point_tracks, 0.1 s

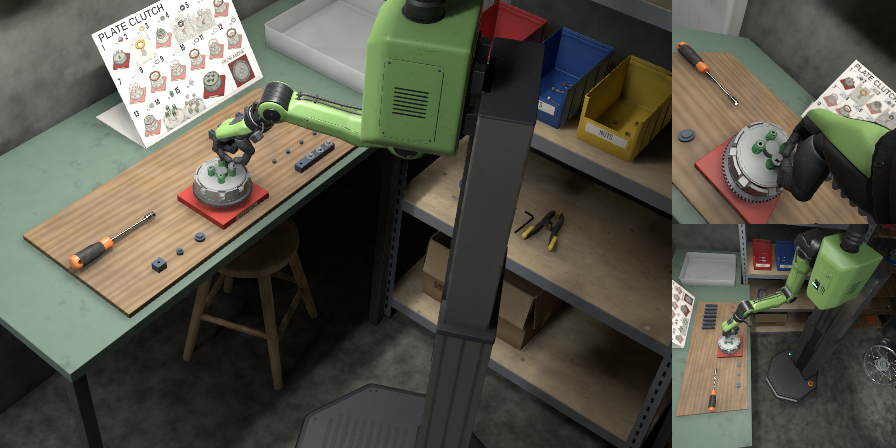R -232 -136 2097, -4 73 68, -90 -32 29, 0, tips 15 37 106, 19 53 108, 7 45 70, -10 41 62. Base. Camera 2317, 4 -73 -69
0: (229.7, 119.8, 2.015)
1: (235.8, 163.9, 2.094)
2: (228.1, 161.3, 2.100)
3: (0.015, 0.037, 0.106)
4: (0.019, 0.053, 0.108)
5: (0.007, 0.045, 0.070)
6: (-0.010, 0.041, 0.062)
base: (0.000, 0.000, 0.000)

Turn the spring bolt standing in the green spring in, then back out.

0: (229.2, 120.4, 2.014)
1: (235.5, 164.6, 2.093)
2: (227.5, 161.8, 2.099)
3: (0.019, 0.034, 0.106)
4: (0.018, 0.058, 0.109)
5: (0.007, 0.045, 0.069)
6: (-0.010, 0.041, 0.061)
